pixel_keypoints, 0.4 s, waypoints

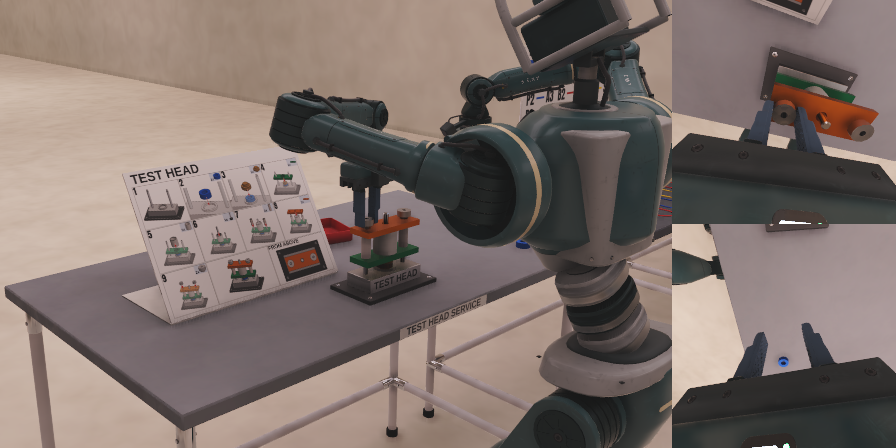R 299 -87 1771, 0 95 30, -79 -19 58, 46. L 61 -11 1616, -1 95 30, 71 -21 68, 29. Base. Camera 628, 0 -95 -30

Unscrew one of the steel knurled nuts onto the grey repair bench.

R637359500647443500620436500 L530405501528489496530493505 B500500500
